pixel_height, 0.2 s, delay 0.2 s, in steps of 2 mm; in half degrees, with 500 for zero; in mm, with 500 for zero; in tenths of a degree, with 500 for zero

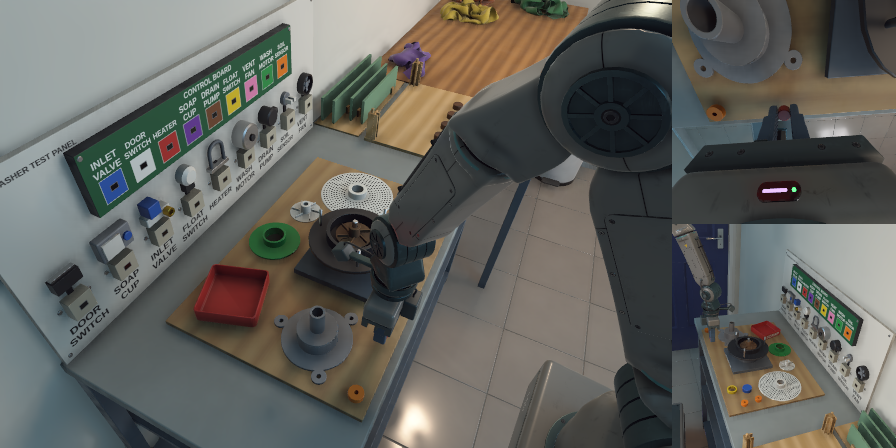R 104 640 419, 0 100 1, 44 0 90, 17. Base. Camera 1527, 3 69 72, 100 -4 0

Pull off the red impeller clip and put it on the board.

R383342432500500500483 B500500500
